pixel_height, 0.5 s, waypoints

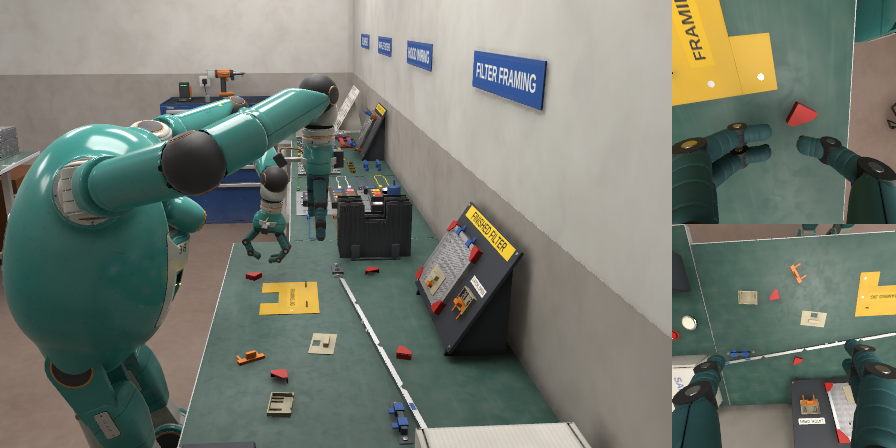R -33 354 1141, 0 100 0, -6 0 100, 126, tips 0 -75 146, 12 74 147, -12 74 147. L -198 625 1638, -15 99 2, -98 -15 12, 24, tips 0 21 129, 12 -20 130, -12 -20 130. Base. Camera 676, 0 30 95, 100 0 0

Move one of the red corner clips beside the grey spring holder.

R318219322 L260260051498597500501t500501500i500499500m500499500 B500500500
